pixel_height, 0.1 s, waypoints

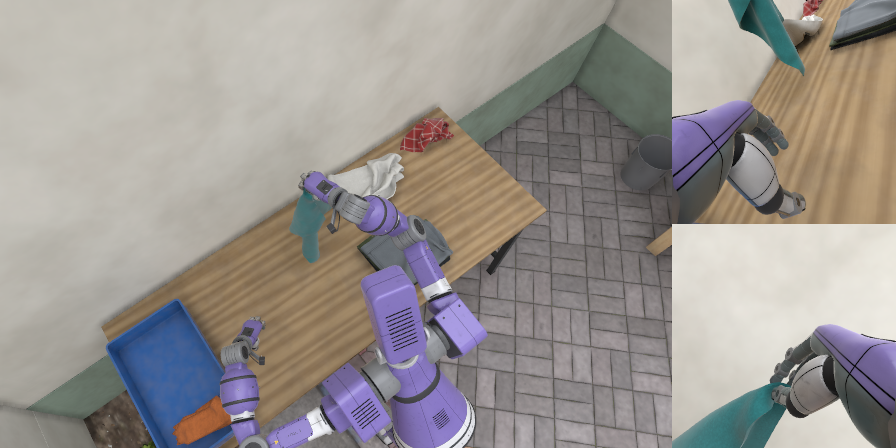R -151 1383 783, -34 83 45, -66 -55 51, 1, tips 19 44 122, 26 59 126, 4 60 127, -13 52 122. L -357 1790 413, 0 100 0, -18 0 -98, 57, tips 15 -11 124, 21 -83 125, 4 -83 125, -12 -83 121. Base. Camera 1983, -4 90 43, 100 5 0

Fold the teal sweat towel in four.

R302191630501500501499t502531482i493477489m500485492r500502500 L258336194500500500501t500499500i500500500m500500500r500500500 B500500500
